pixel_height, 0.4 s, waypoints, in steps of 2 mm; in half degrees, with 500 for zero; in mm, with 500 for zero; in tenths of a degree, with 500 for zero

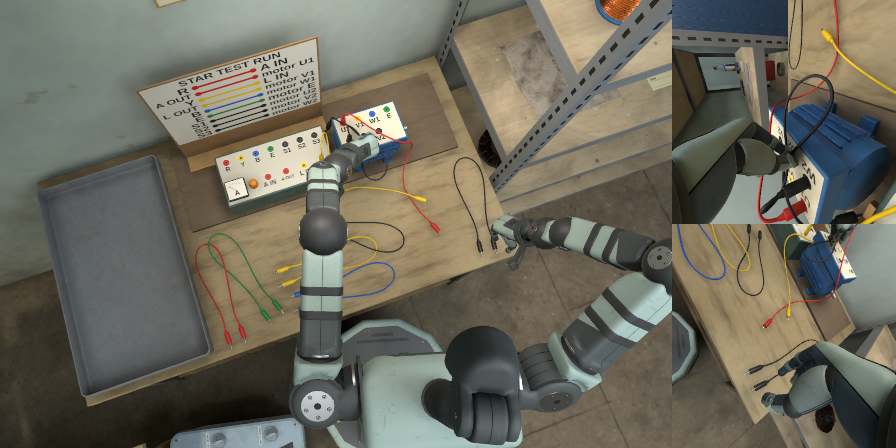R 412 1297 267, 17 94 -28, -54 33 78, 17, tips 13 19 104, 12 60 105, 6 36 62, -8 34 55. L 60 1284 531, -19 76 62, -97 -5 -24, 0, tips 12 -37 105, 14 -44 106, 6 -37 60, -8 -34 53. Base. Camera 2268, 0 97 24, 100 0 0

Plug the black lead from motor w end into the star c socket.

R501242485500500500500t500500500i500500500m500500500r500501500 L359142493499500500500t502484494i504518492m500500496r500500497 B500500500
